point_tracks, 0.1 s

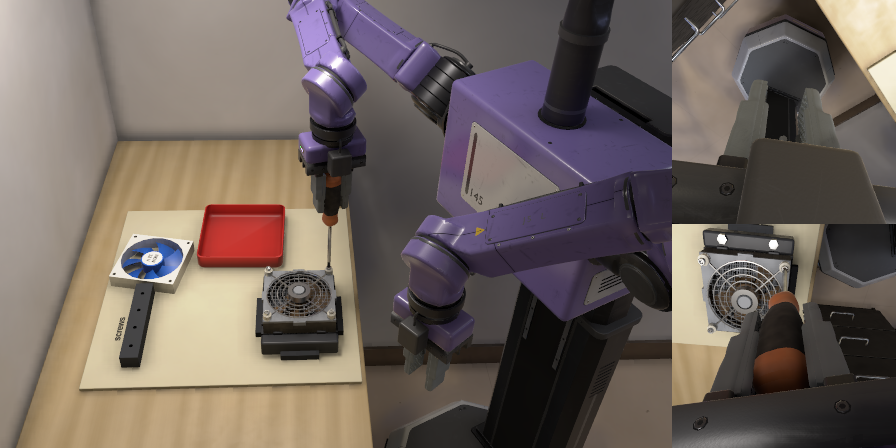R -9 -38 1172, -3 77 63, 95 -18 27, 30. L 118 195 967, -2 77 64, -68 -48 56, 27. Camera 948, 2 -77 -64
0: (331.6, 136.2, 1.097)
1: (314.9, 202.0, 1.166)
2: (344.1, 196.7, 1.179)
10: (433.1, 306.8, 0.890)
11: (410.6, 359.3, 0.980)
12: (436.6, 380.0, 0.954)

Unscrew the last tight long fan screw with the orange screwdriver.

0: (330.8, 137.6, 1.097)
1: (318.7, 204.2, 1.165)
2: (340.1, 196.6, 1.182)
10: (432.8, 307.0, 0.890)
11: (410.4, 359.4, 0.980)
12: (436.4, 380.1, 0.954)
